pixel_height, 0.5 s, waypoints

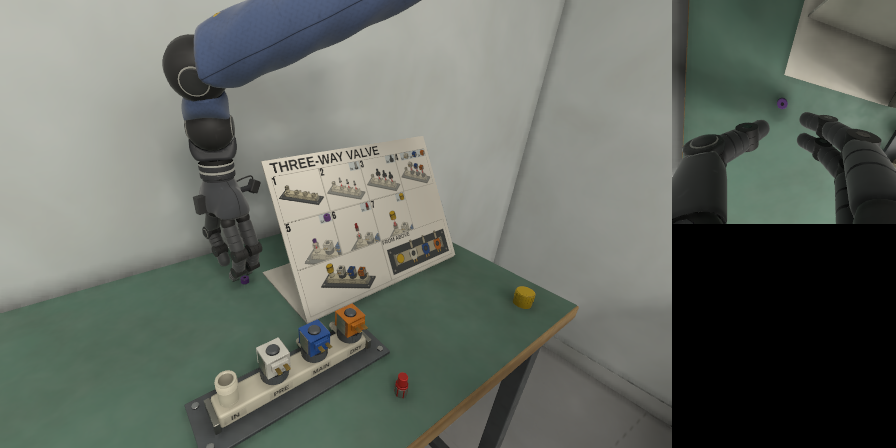R -199 377 568, 3 100 -2, 74 -3 -67, 38, tips 0 -31 176, 15 30 178, -15 29 178. Base. Camera 439, 1 45 89, 100 -2 0

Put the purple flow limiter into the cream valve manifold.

R237266045501500500499t500500500i500500500m500500500
